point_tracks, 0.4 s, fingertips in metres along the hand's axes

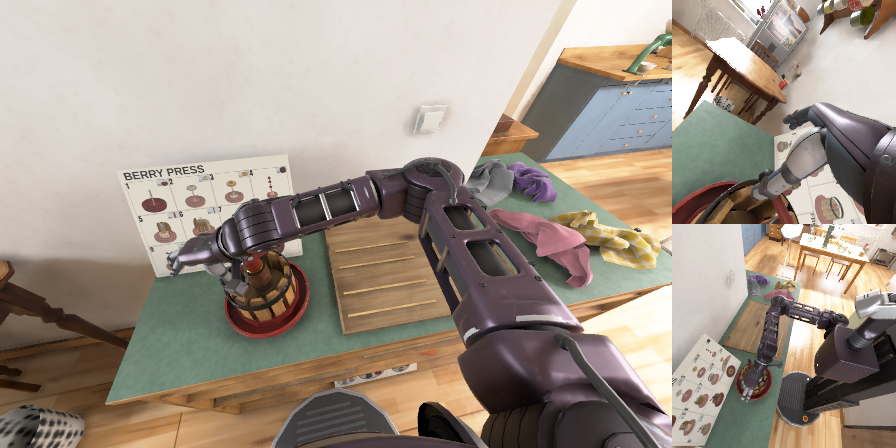R -255 100 431, -30 63 72, -95 -27 -16, 81, tips 16 -13 102, 20 89 104, 5 89 105, -8 33 55, -18 33 50. Base. Camera 1382, 0 -68 -74
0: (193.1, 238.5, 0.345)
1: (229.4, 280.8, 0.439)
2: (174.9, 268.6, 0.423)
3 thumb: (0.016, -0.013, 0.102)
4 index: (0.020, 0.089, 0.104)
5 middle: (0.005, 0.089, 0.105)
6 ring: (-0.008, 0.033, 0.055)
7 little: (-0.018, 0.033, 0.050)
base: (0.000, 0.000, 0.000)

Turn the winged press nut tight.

0: (189.9, 236.9, 0.347)
1: (225.4, 278.9, 0.440)
2: (173.5, 267.2, 0.425)
3 thumb: (0.011, -0.005, 0.104)
4 index: (0.020, 0.089, 0.105)
5 middle: (0.005, 0.090, 0.106)
6 ring: (-0.008, 0.033, 0.054)
